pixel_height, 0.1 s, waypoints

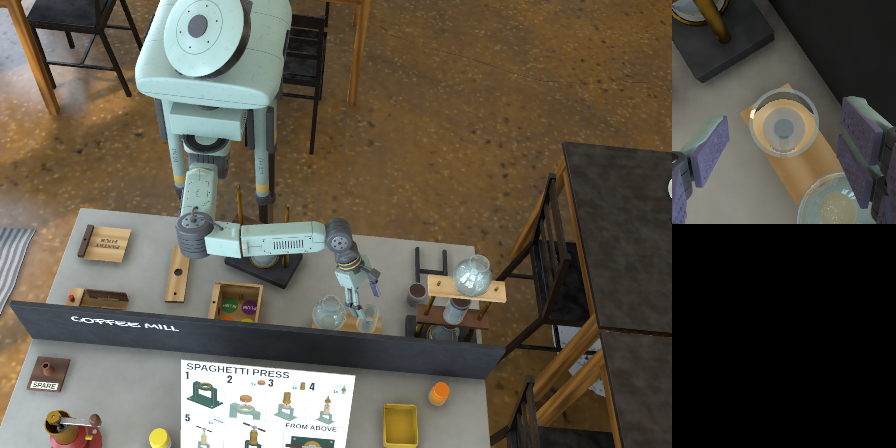R 218 1545 844, 40 87 -29, -59 0 -80, 74. Base. Camera 1730, 7 81 58, 100 -8 0

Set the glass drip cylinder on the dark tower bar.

R367308154500500500500 B500500500
